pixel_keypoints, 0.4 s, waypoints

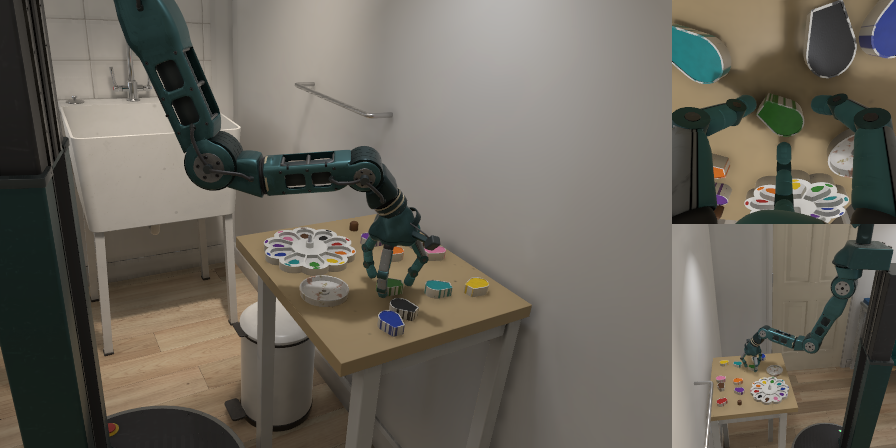R 103 111 1046, -7 91 41, -98 2 -21, 66, tips 0 -42 152, 36 21 152, -36 21 152. Base. Camera 1344, 7 -91 -41

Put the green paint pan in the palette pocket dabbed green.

R558500500563581496539583504t500505500i485491500m515491500
